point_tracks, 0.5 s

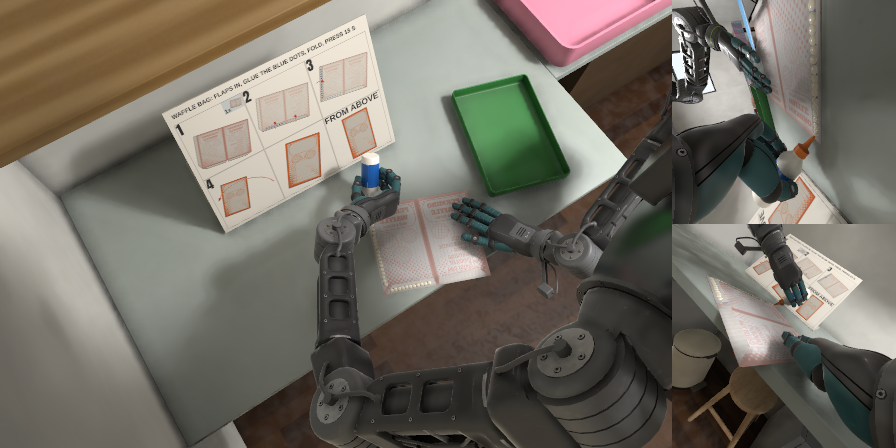R 325 42 1296, -18 20 96, -76 -65 -1, 30, tips 55 104 74, 27 144 96, 4 154 102, -18 145 97. L 74 -88 1251, -13 -68 72, -99 1 -17, 29, tips 14 -20 124, 20 -64 125, 4 -65 125, -12 -64 120. Base. Camera 2070, 0 -35 -94
0: (512.4, 232.3, 1.180)
1: (495.5, 250.3, 1.296)
2: (477.8, 235.3, 1.296)
3: (0.055, 0.104, 0.074)
4: (0.027, 0.144, 0.096)
5: (0.004, 0.154, 0.102)
6: (-0.018, 0.145, 0.097)
10: (381.4, 219.9, 1.165)
11: (359.3, 180.5, 1.247)
12: (382.4, 180.7, 1.255)
13: (0.014, -0.020, 0.124)
14: (0.020, -0.064, 0.125)
15: (0.004, -0.065, 0.125)
16: (-0.012, -0.064, 0.120)
base: (0.000, 0.000, 0.000)

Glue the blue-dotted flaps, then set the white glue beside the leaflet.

0: (511.9, 232.9, 1.185)
1: (494.2, 249.9, 1.300)
2: (481.5, 239.5, 1.301)
4: (0.026, 0.144, 0.096)
5: (0.005, 0.136, 0.117)
10: (381.9, 217.1, 1.153)
11: (363.0, 177.6, 1.237)
12: (379.2, 177.7, 1.243)
13: (0.014, -0.032, 0.122)
14: (0.021, -0.059, 0.124)
15: (0.004, -0.062, 0.124)
16: (-0.012, -0.061, 0.120)
